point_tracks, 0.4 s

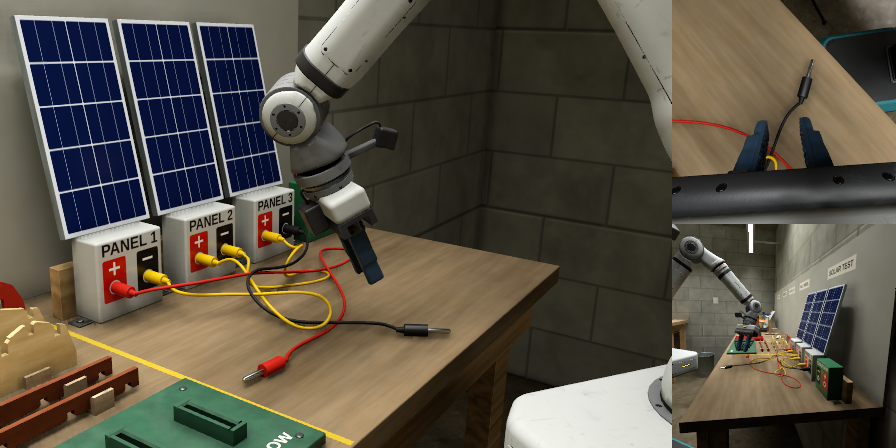R 39 55 892, 38 84 39, 35 26 -90, 32. Camera 375, 3 -96 -26
0: (329.0, 185.2, 0.845)
1: (357.8, 260.2, 0.915)
2: (373.5, 273.1, 0.868)

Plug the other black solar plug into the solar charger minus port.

0: (376.2, 203.9, 0.863)
1: (411.8, 281.8, 0.915)
2: (414.0, 296.2, 0.865)
